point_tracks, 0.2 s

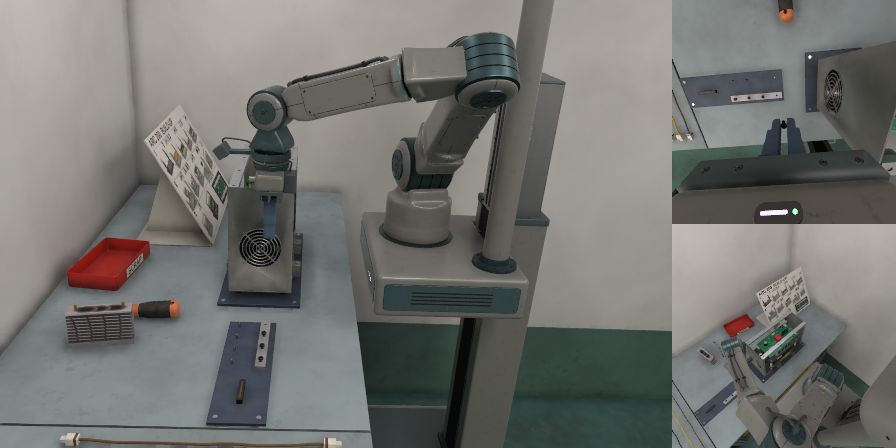R -122 11 1116, -6 92 38, -4 -38 92, 8. Base. Camera 639, 6 -92 -38
0: (270.0, 166.0, 1.071)
1: (268.2, 231.9, 1.103)
2: (269.1, 225.8, 1.129)
base: (0.000, 0.000, 0.000)

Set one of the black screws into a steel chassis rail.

0: (270.4, 147.8, 1.061)
1: (268.7, 214.7, 1.094)
2: (269.6, 209.2, 1.119)
